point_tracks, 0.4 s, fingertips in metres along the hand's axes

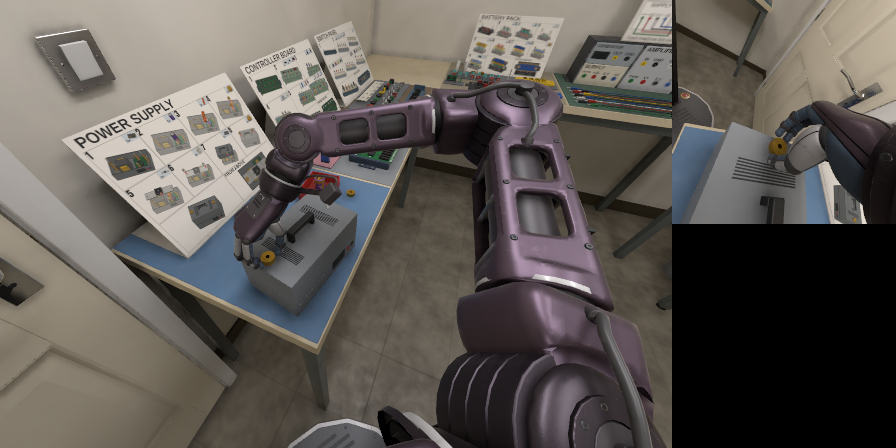R -116 53 436, 1 70 72, -79 44 -42, 25, tips 13 21 105, 21 59 106, 5 59 106, -9 34 55, -18 33 49. Base. Head -31 46. Camera 482, 0 -70 -72
0: (249.3, 200.8, 0.350)
1: (278.6, 248.0, 0.445)
2: (254.4, 261.1, 0.426)
3 thumb: (0.013, 0.021, 0.105)
4 index: (0.021, 0.059, 0.106)
5 middle: (0.005, 0.059, 0.106)
6 ring: (-0.009, 0.034, 0.055)
7 little: (-0.018, 0.033, 0.049)
base: (0.000, 0.000, 0.000)
head: (-0.537, 0.798)

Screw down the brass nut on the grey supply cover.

0: (248.9, 200.8, 0.350)
1: (270.5, 244.5, 0.451)
2: (261.1, 265.5, 0.420)
6 ring: (-0.009, 0.034, 0.054)
7 little: (-0.017, 0.033, 0.050)
